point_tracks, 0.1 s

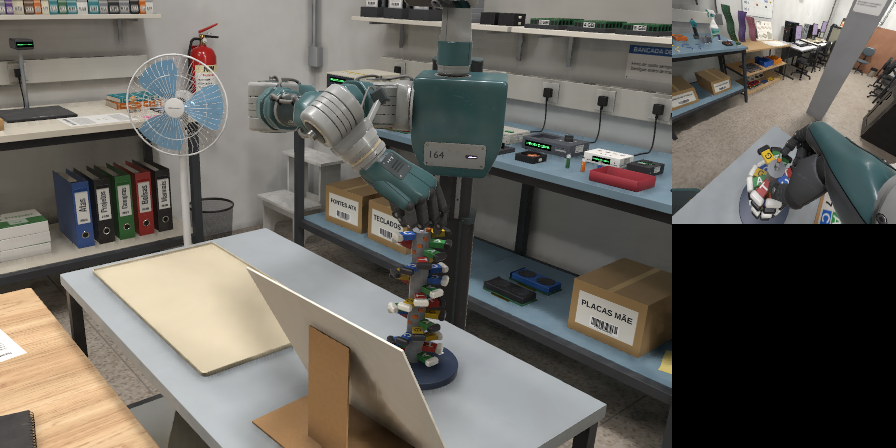R 133 -1 1054, 23 75 62, 82 20 -54, 25, tips 15 19 124, 15 75 125, 6 44 74, -10 40 66, -22 39 60. Base. Camera 1457, 2 -94 -33
0: (407.3, 160.9, 0.980)
1: (407.1, 219.8, 1.066)
2: (432.7, 225.4, 1.042)
3: (0.015, 0.019, 0.124)
4: (0.015, 0.075, 0.125)
5: (0.006, 0.044, 0.074)
6: (-0.010, 0.040, 0.066)
7: (-0.022, 0.039, 0.060)
base: (0.000, 0.000, 0.000)

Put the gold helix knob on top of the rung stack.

0: (396.0, 150.3, 0.947)
1: (396.4, 211.8, 1.034)
2: (423.1, 217.6, 1.010)
3: (0.015, 0.018, 0.124)
